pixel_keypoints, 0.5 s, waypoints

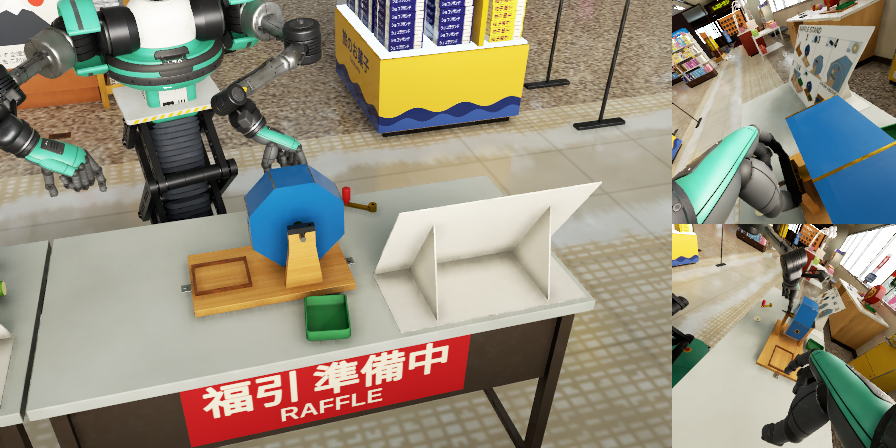R -512 -70 1322, -1 71 71, 99 -11 12, 54, tips 15 0 124, 15 94 125, 6 43 74, -10 41 66, -21 39 60. L -106 -90 1473, 8 94 34, -96 16 -22, 33, tips 15 -12 124, 15 -76 125, 6 -45 63, -10 -43 56, -22 -42 51. Base. Camera 951, -1 -82 -57

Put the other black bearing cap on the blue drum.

R226374500223449500264442500t500500500i500500500m500500500r500500500l500500499 L446367504444447504460444502t504456486i507545481m500500500r500500500l501500500 B500500500
